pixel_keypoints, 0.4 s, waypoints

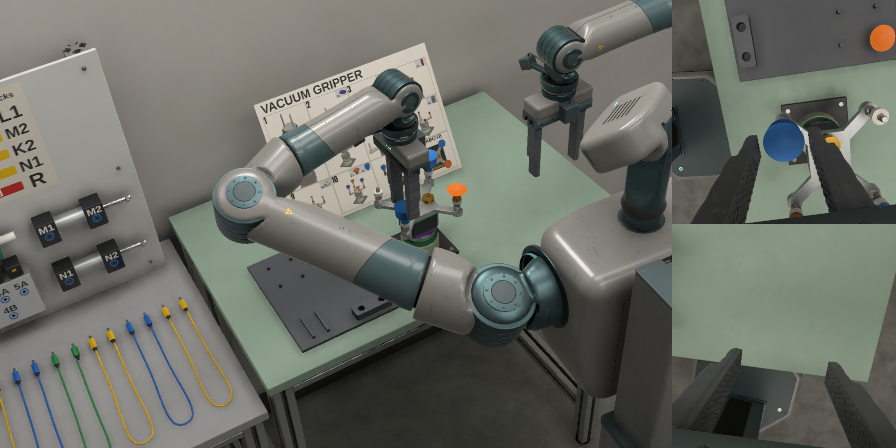R 438 -127 1829, 11 74 67, 89 -37 27, 84. L 133 -38 1758, 11 73 67, -46 -56 68, 49. Base. Camera 1355, -11 -74 -67

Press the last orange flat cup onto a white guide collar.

R718332500694418500736391500 L547365495543426495560454494 B500500500
